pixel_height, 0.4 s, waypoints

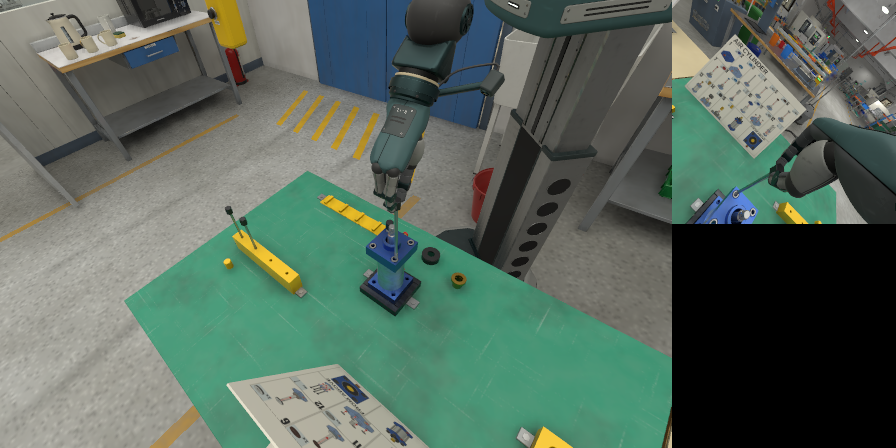R 55 329 355, 0 100 0, -62 0 -79, 2, tips 15 35 124, 16 60 126, 7 45 63. Base. Camera 645, -8 72 69, 99 11 0

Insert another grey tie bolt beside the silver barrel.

R395202310500500500498t501508498i501492498m500500501 B500500500
